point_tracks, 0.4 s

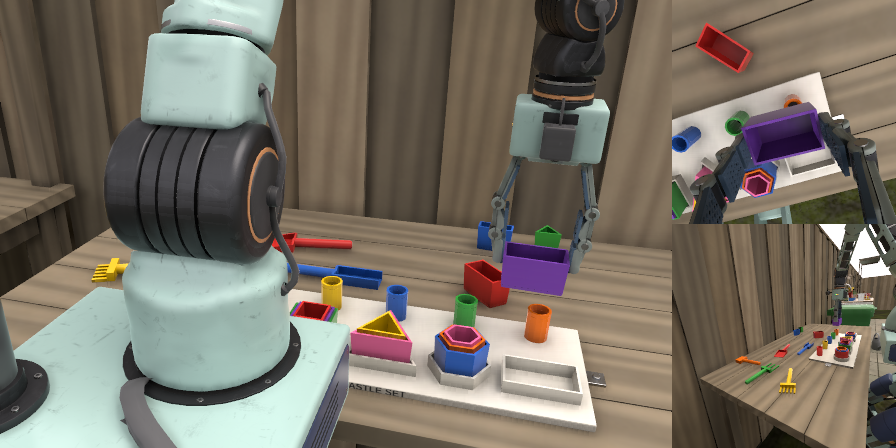R 245 32 716, -1 92 40, 95 13 -27, 74. Base. Camera 1202, 1 -92 -39
0: (551.6, 154.2, 0.668)
1: (496.0, 243.3, 0.729)
2: (576.9, 254.7, 0.704)
base: (0.000, 0.000, 0.000)

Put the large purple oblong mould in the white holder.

0: (568.2, 184.8, 0.596)
1: (506.6, 282.4, 0.654)
2: (593.6, 294.4, 0.633)
